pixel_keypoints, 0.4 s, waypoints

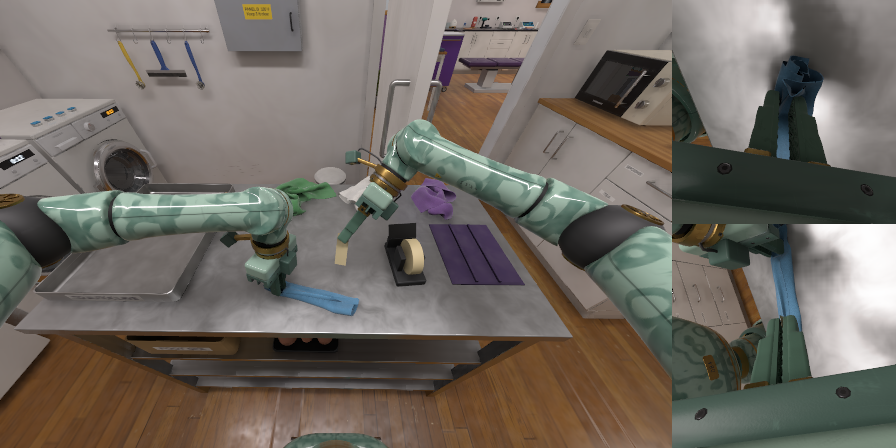R 19 24 460, -57 77 29, 19 -22 96, 2. L -130 142 507, -5 79 61, 36 -55 75, 11. Base. Head 0 45. Camera 477, 0 -71 -71

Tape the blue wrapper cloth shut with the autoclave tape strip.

R526474536489546500492541514 L436536502 B500500500 E500500
